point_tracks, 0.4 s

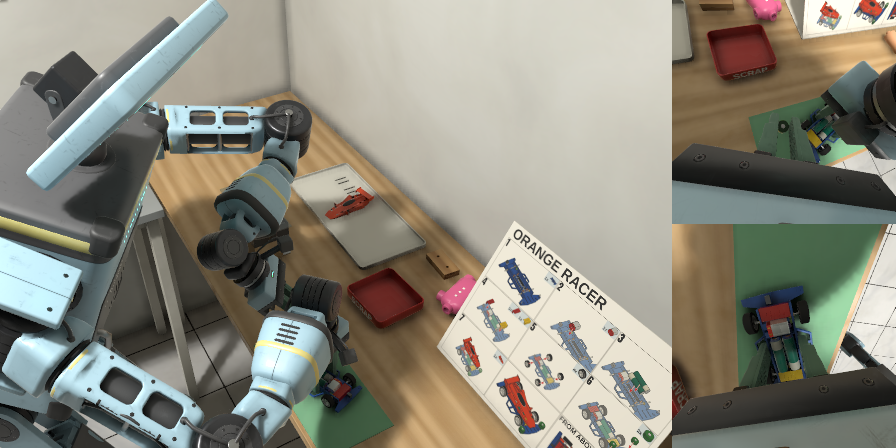R -25 288 1275, 3 78 62, -64 49 -59, 39. L -64 166 1308, 67 57 47, 1 63 -78, 16. Base. Camera 1039, -2 -78 -62
0: (318.5, 332.4, 1.201)
1: (331.5, 366.2, 1.293)
2: (311.2, 385.9, 1.258)
10: (257.1, 275.5, 1.251)
11: (301.7, 315.7, 1.294)
12: (302.2, 302.2, 1.321)
base: (0.000, 0.000, 0.000)

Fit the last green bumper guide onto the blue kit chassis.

0: (317.8, 334.1, 1.202)
1: (329.6, 369.3, 1.291)
2: (312.7, 385.9, 1.262)
10: (226.1, 309.8, 1.232)
11: (269.1, 355.4, 1.264)
12: (273.6, 344.0, 1.285)
